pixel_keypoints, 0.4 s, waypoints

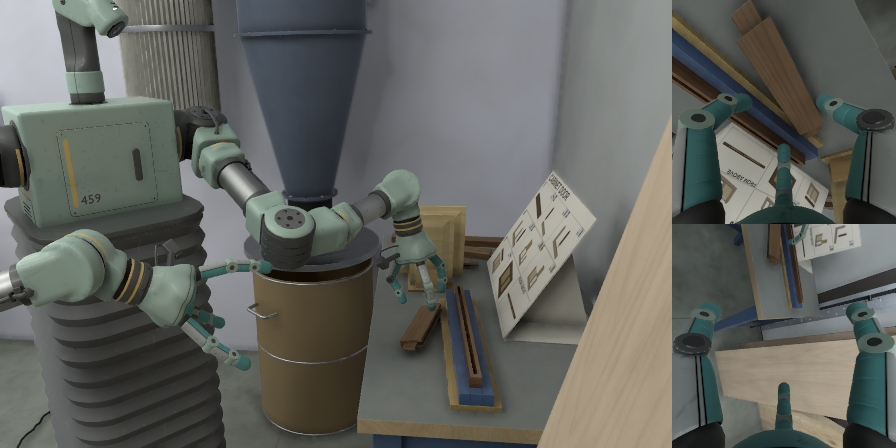R -143 138 828, 80 36 49, 58 -24 -77, 142, tips 0 -82 147, 71 41 147, -71 41 147. L 191 156 1197, 25 94 25, -89 12 44, 82, tips 0 49 147, 42 -24 147, -42 -25 147. Base. Camera 600, -2 -95 -31

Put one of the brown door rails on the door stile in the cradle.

R328600500 L579566510565644507613644506t500500500i500500500m500500500 B500500500
